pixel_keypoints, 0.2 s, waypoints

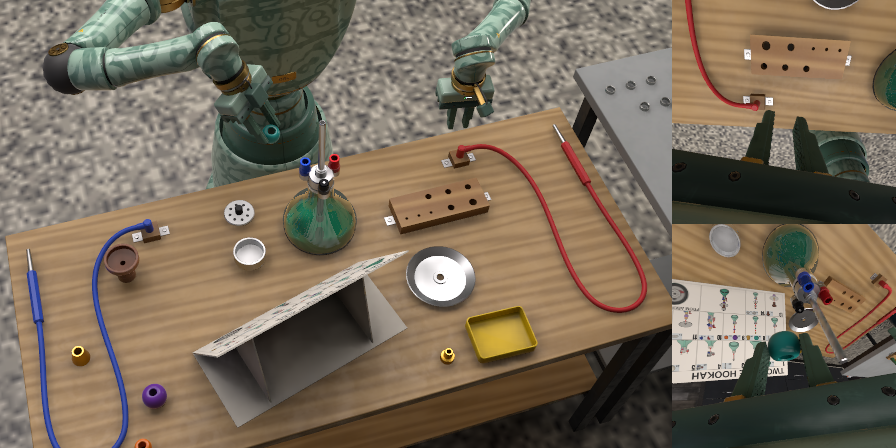R -133 -183 1714, 41 63 66, 50 -76 41, 34. L 264 -220 1906, -3 55 84, -99 10 -10, 22. Base. Camera 1719, 3 -55 -84

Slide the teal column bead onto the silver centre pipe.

R412267496444344494452316495 L628291500 B500500500
